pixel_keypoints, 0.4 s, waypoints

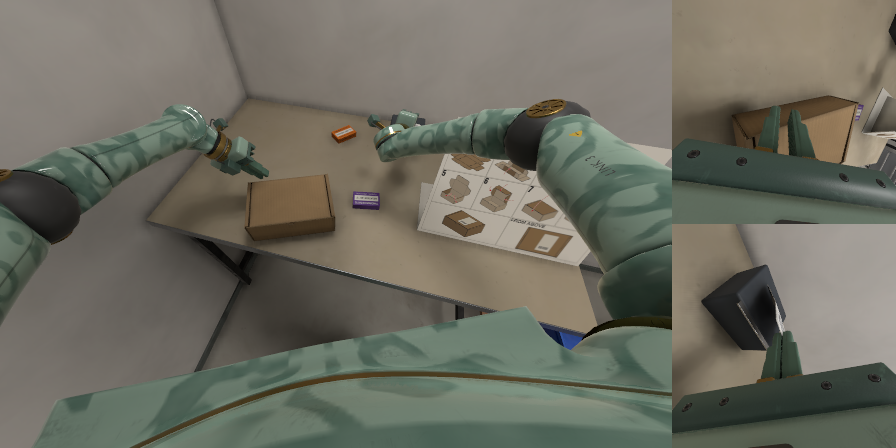R 230 -305 699, 45 -53 72, 16 -75 -64, 0. L -215 -147 651, 51 28 81, 86 -17 -48, 12. Base. Camera 1350, 0 -52 -85

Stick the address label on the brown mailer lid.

R567344437 L388390501 B500500500
